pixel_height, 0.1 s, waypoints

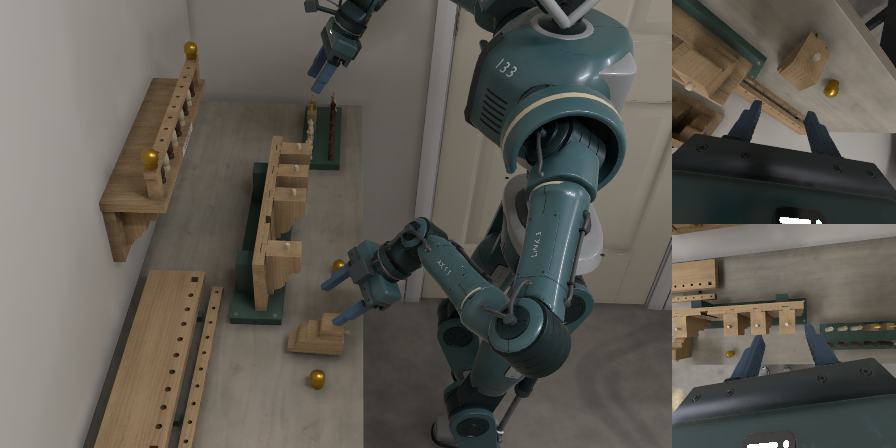R -29 780 1400, -48 87 -7, -14 0 99, 56. L 15 958 923, -70 72 1, 29 29 -91, 60. Base. Camera 1094, 1 64 77, 100 -2 0

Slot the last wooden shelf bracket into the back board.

R315079313500500500500 L340304127488514501500 B500500500
